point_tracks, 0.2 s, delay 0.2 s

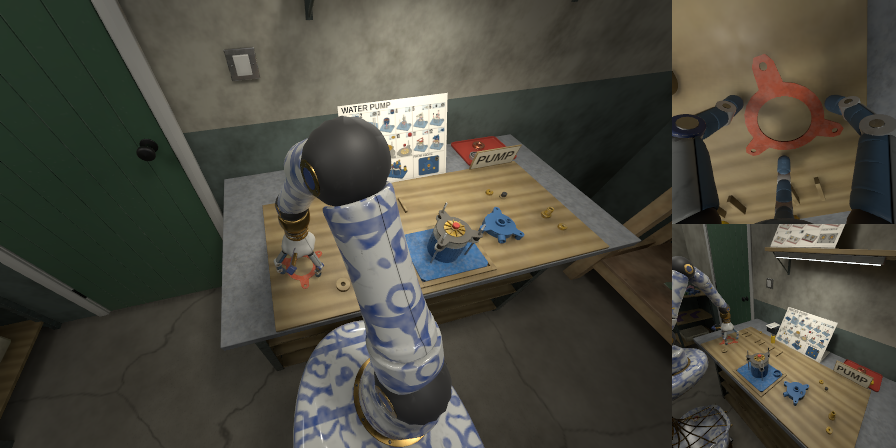R -101 116 788, -1 63 77, -82 -45 36, 102, tips 0 -59 147, 51 29 147, -51 29 146. Base. Camera 705, 0 -64 -77
0: (297.0, 238.2, 0.695)
1: (317.3, 272.5, 0.766)
2: (285.7, 251.9, 0.810)
3: (0.000, -0.059, 0.147)
4: (0.051, 0.029, 0.147)
5: (-0.051, 0.029, 0.146)
base: (0.000, 0.000, 0.000)

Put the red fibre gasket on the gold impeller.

0: (296.7, 238.5, 0.696)
1: (316.1, 271.8, 0.768)
2: (287.0, 252.9, 0.809)
3: (0.000, -0.052, 0.147)
4: (0.047, 0.027, 0.147)
5: (-0.046, 0.026, 0.146)
